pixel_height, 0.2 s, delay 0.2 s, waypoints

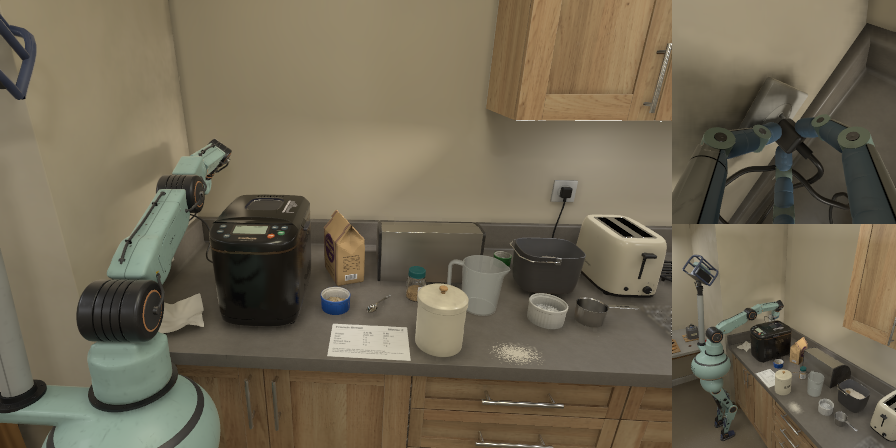R -554 482 1424, -60 78 15, 79 61 -3, 19, tips 0 -12 143, 17 11 145, -18 10 145. Base. Camera 699, 0 37 93, 100 1 0

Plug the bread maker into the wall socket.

R178205214501499501516t500531475i457474458m543476457 B499500500
